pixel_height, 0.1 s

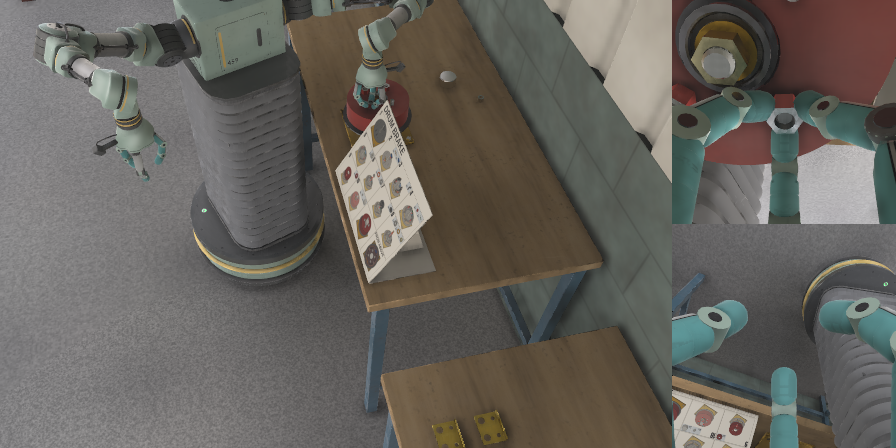R -471 1194 1090, 1 100 0, -16 0 99, 50, tips 0 -33 147, 28 16 147, -28 17 146. L 103 1371 1515, 0 100 0, 71 0 -70, 13, tips 0 15 146, 13 -7 146, -12 -6 146. Base. Camera 1518, 0 80 61, 100 0 0

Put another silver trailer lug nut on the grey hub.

R145165323500500500501t500500500i500500500m500500500 L369101146500571500487t500483491i478512486m522512485 B500500500
